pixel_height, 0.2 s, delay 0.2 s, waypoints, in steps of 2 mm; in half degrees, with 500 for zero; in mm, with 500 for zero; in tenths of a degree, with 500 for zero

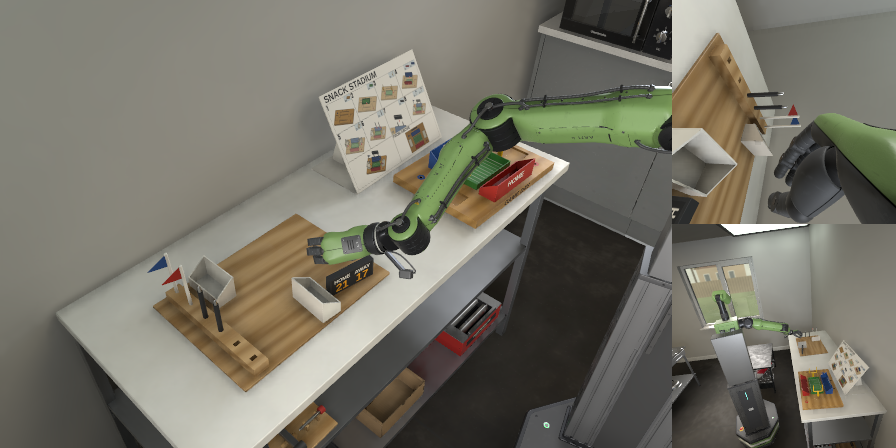R -28 885 933, -39 64 67, -90 -12 -41, 16, tips 15 31 124, 21 63 125, 4 62 125, -12 63 121. Base. Camera 1917, 0 65 76, 100 0 0

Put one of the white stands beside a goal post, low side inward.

R324251516500501500500t500499500i500501500m500499499r500500500 B500500537
